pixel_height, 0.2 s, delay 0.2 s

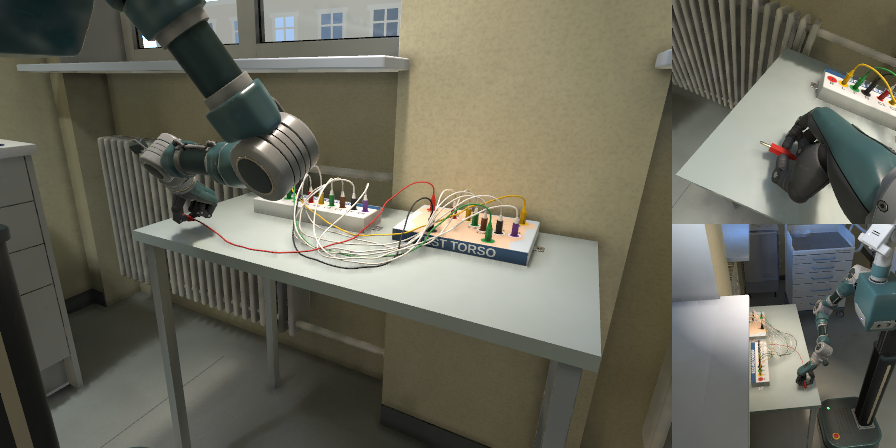R -344 316 939, -30 93 19, 49 -2 87, 1, tips 18 35 105, 18 57 107, 7 45 62, -10 42 56, -22 42 50. Base. Camera 338, 0 32 95, 100 -1 0

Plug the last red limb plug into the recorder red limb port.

R208198067481480448499t501510495i502490495r500501499l500500501 B500500500
